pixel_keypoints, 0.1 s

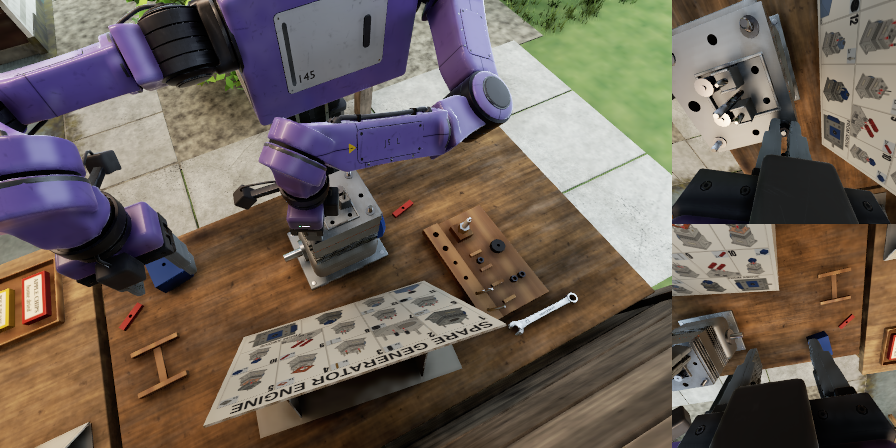R -235 66 442, 4 46 89, -91 39 -16, 60. L -38 10 580, 4 46 89, -4 89 -46, 12. Base. Camera 1539, -4 -46 -89

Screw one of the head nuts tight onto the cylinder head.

R267515500 L470453499475515505480501494
